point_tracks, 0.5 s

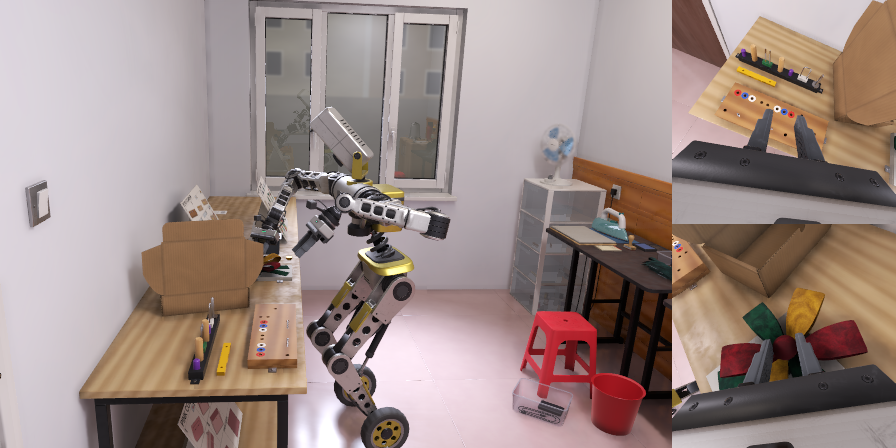R -331 131 2226, -33 82 -47, -91 -14 40, 32. L -117 85 1661, -70 72 -1, -28 -25 93, 31. Base. Camera 800, 3 -96 -26
0: (266.5, 230.8, 2.283)
1: (260.5, 255.7, 2.216)
2: (249.9, 253.7, 2.237)
10: (324.0, 222.5, 1.663)
11: (295.3, 247.9, 1.685)
12: (298.8, 252.9, 1.637)
base: (0.000, 0.000, 0.000)

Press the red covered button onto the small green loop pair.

0: (266.5, 231.0, 2.283)
1: (261.7, 256.1, 2.214)
2: (248.8, 253.7, 2.239)
10: (324.0, 222.6, 1.663)
11: (295.3, 248.0, 1.685)
12: (298.8, 253.0, 1.637)
